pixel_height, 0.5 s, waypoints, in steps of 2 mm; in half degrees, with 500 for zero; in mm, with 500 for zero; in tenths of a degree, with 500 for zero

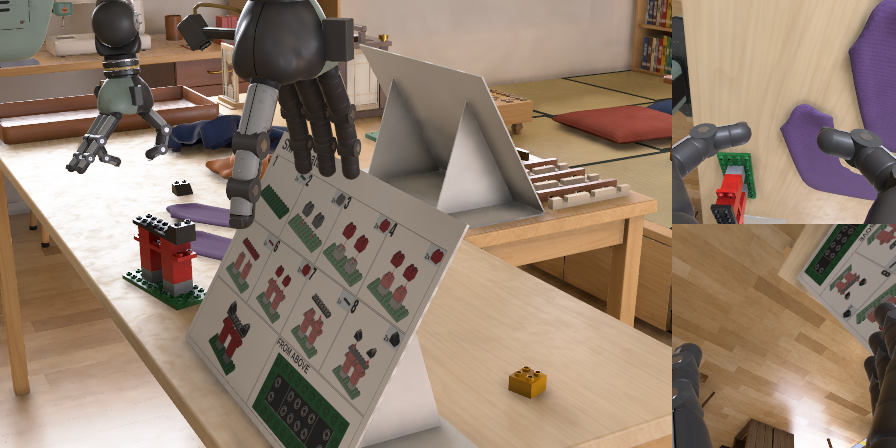R -41 221 758, 1 100 0, 42 -1 91, 126, tips 0 -75 145, 23 74 147, 0 74 147, -23 74 147. L -346 432 1592, 7 99 -9, 80 0 60, 45, tips 0 33 128, 23 -101 131, 0 -31 131, -23 -102 129. Base. Camera 1336, 0 32 95, 100 1 0

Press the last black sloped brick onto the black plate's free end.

R287179557 L168163425508510505501t500500500i500498498m500499499r500500500 B500500500
